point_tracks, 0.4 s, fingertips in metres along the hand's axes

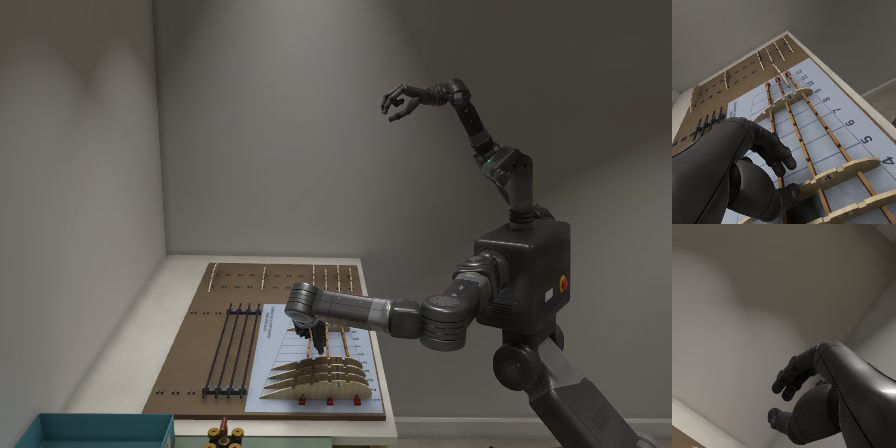R 159 -329 1769, -72 69 10, -67 -66 -34, 14, tips 15 32 125, 23 62 125, 7 61 125, -10 40 66, -22 40 59. L -39 302 1463, 14 90 41, 9 40 -91, 14, tips 15 -32 124, 24 -61 126, 6 -62 125, -10 -41 64, -21 -39 59. Base. Camera 820, 4 -95 -31
0: (417.8, 84.5, 1.757)
1: (392.0, 117.1, 1.775)
2: (384.6, 108.8, 1.763)
3 thumb: (0.015, 0.032, 0.125)
4 index: (0.023, 0.062, 0.125)
5 middle: (0.007, 0.061, 0.125)
6 ring: (-0.010, 0.040, 0.066)
7 little: (-0.022, 0.040, 0.059)
10: (311.7, 304.0, 1.414)
11: (319.6, 349.1, 1.447)
12: (318.6, 341.1, 1.478)
13 thumb: (0.015, -0.032, 0.124)
14 index: (0.024, -0.061, 0.126)
15 middle: (0.006, -0.062, 0.125)
16 ring: (-0.010, -0.041, 0.064)
17 little: (-0.021, -0.039, 0.059)
base: (0.000, 0.000, 0.000)

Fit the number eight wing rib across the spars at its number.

3 thumb: (0.015, 0.032, 0.124)
6 ring: (-0.010, 0.041, 0.065)
7 little: (-0.021, 0.040, 0.059)
10: (311.6, 296.6, 1.408)
11: (319.6, 342.2, 1.441)
12: (318.6, 334.1, 1.473)
13 thumb: (0.015, -0.033, 0.124)
14 index: (0.024, -0.061, 0.125)
15 middle: (0.006, -0.062, 0.126)
16 ring: (-0.010, -0.040, 0.066)
17 little: (-0.021, -0.039, 0.060)
